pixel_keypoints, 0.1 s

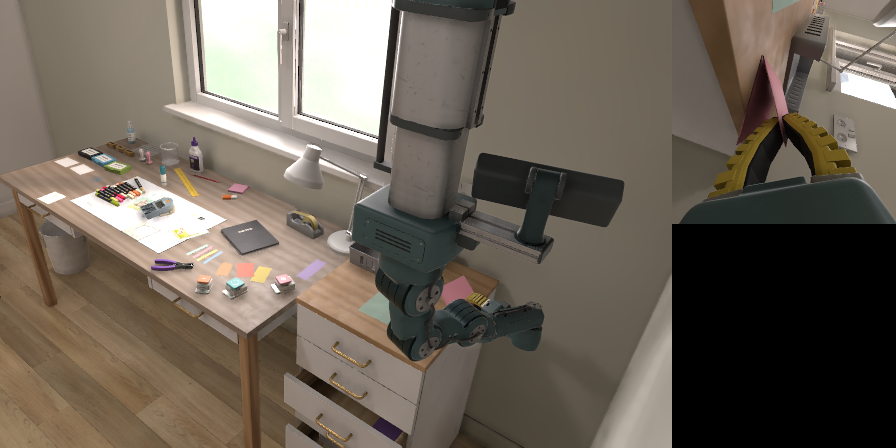R 423 235 1630, -43 -31 85, -48 -72 -50, 0. Base. Camera 1048, 5 -86 -51

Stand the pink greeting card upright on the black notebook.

R661635497636612499632603496 B500500500
